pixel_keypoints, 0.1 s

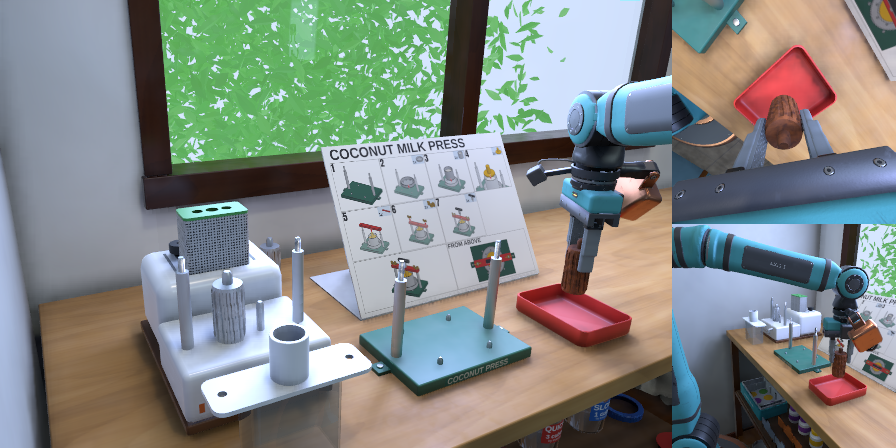R 393 56 887, -2 95 32, 1 -32 95, 39. Camera 1265, 2 -95 -32

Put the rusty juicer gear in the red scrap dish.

R751455504745570510733552499
